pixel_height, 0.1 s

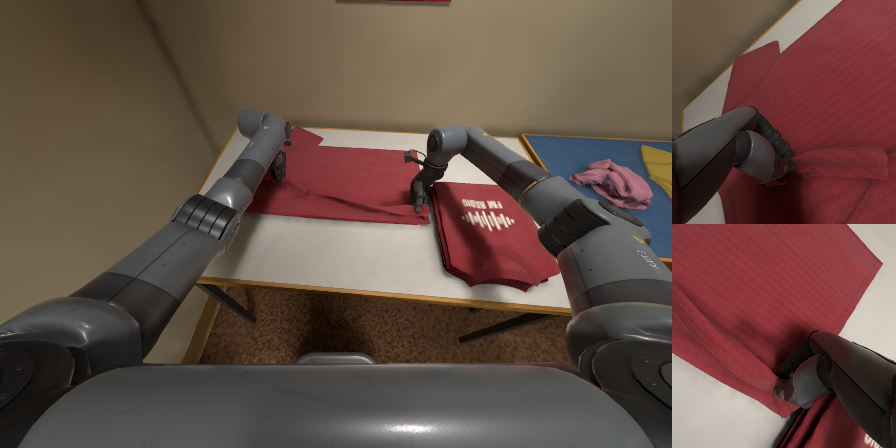R 260 566 460, -5 76 -65, 7 65 76, 0, tips 15 36 124, 24 52 125, 6 51 125, -13 48 121. L -200 562 606, -2 94 -33, -8 -33 -94, 0, tips 16 -37 124, 24 -51 125, 6 -50 125, -13 -48 121. Base. Head 0 55. Camera 594, 0 82 57, 100 0 0

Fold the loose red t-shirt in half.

R415207028t503513494i500499497m500504498r499512502 L280175032t503487494i500503497m500496498r499493500 B500500500
